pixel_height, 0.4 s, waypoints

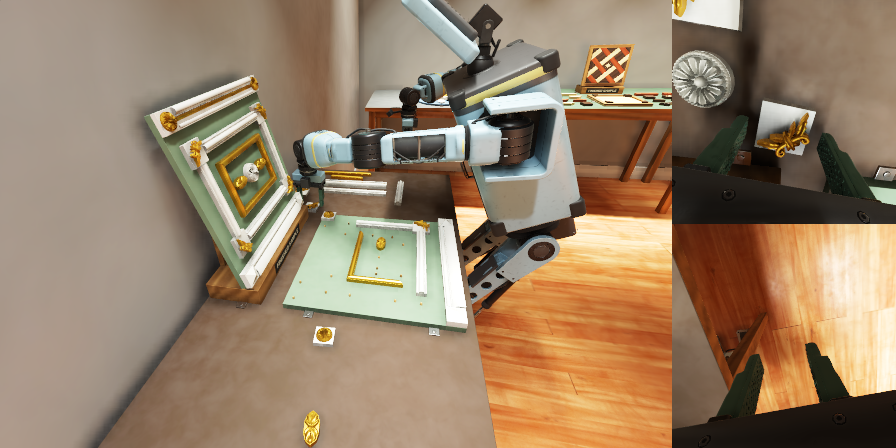R 305 525 1489, -1 100 0, 18 0 98, 44. L -121 592 1078, 0 100 -1, 95 0 -30, 72. Base. Camera 623, -3 54 84, 100 5 0

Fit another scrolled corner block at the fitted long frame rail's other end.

L311204015 B500500500
